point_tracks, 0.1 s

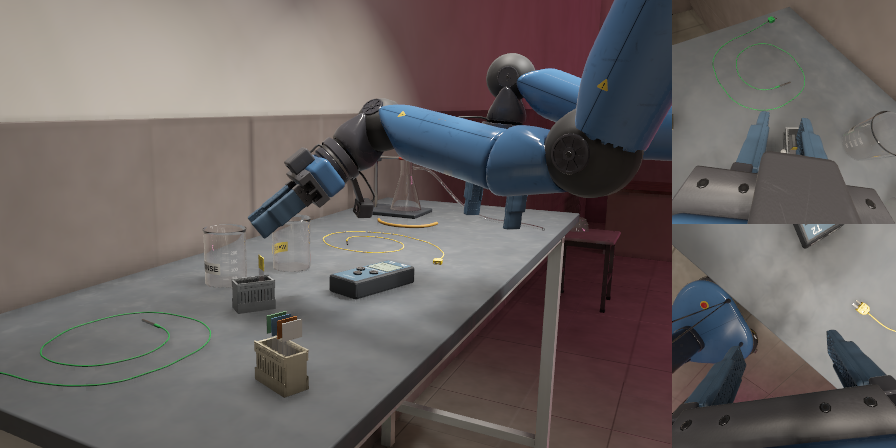R 260 -16 1027, -8 97 22, -42 -23 88, 94. L -105 -2 871, -77 64 -9, -26 -18 95, 35. Base. Camera 302, 0 -98 -19
0: (500.7, 141.7, 1.001)
1: (513.5, 221.5, 0.977)
2: (469.6, 206.4, 1.077)
10: (326.2, 168.7, 0.881)
11: (258.4, 218.5, 0.896)
12: (263.8, 225.4, 0.845)
base: (0.000, 0.000, 0.000)

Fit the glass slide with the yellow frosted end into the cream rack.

0: (500.9, 141.6, 1.000)
1: (513.7, 221.4, 0.977)
2: (469.8, 206.3, 1.077)
10: (320.6, 171.4, 0.918)
11: (254.9, 220.6, 0.922)
12: (264.6, 227.4, 0.872)
